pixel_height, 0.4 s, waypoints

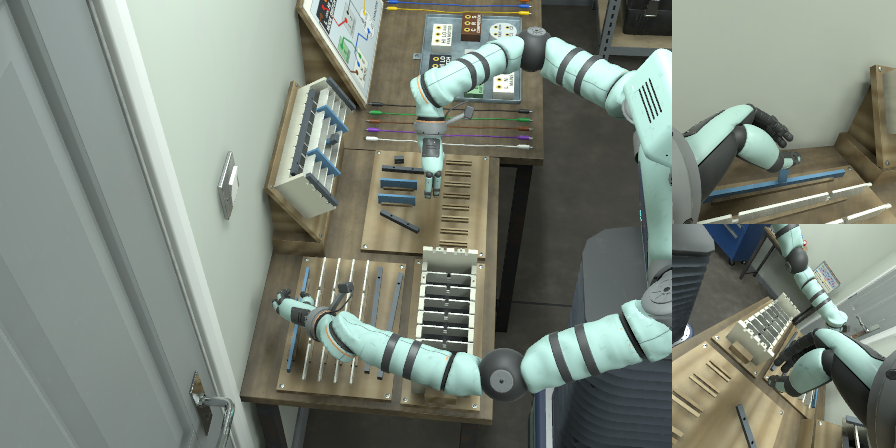R 119 1361 1234, -1 100 -3, -13 -3 -99, 14, tips 12 26 104, 18 53 106, 3 53 105. L -166 1432 1027, -4 57 82, 100 9 -2, 18, tips 13 -24 105, 18 -55 106, 4 -55 106. Base. Camera 1523, -5 76 64, 100 6 0

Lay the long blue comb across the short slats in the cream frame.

R430171172504500499500t500500500m500500500 L294295090500499500501t500500500i500500500m500500500 B500500500
